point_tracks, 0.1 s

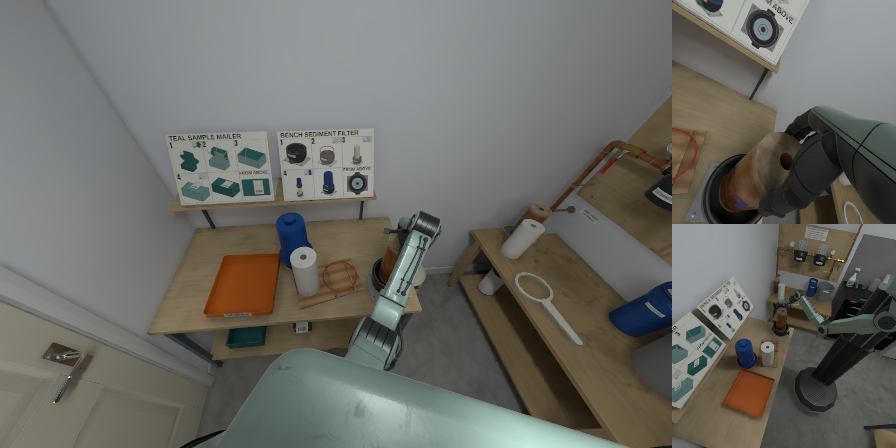R 259 76 891, 0 70 72, 21 -70 68, 103, tips 20 -4 149, 28 118 150, 5 119 150, -16 113 146. Base. Head -75 46. Camera 1020, 0 -70 -72
0: (407.0, 220.8, 0.805)
1: (399.9, 254.3, 0.850)
2: (400.3, 230.8, 0.933)
3: (0.020, -0.004, 0.149)
4: (0.028, 0.118, 0.150)
5: (0.005, 0.119, 0.150)
6: (-0.016, 0.113, 0.146)
base: (0.000, 0.000, 0.000)
head: (-1.301, 0.801)

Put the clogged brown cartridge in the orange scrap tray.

0: (409.9, 212.4, 0.775)
1: (402.3, 245.9, 0.825)
2: (402.5, 225.1, 0.898)
3: (0.022, 0.043, 0.147)
4: (0.026, 0.088, 0.151)
5: (0.006, 0.104, 0.150)
6: (-0.016, 0.112, 0.146)
head: (-1.298, 0.802)
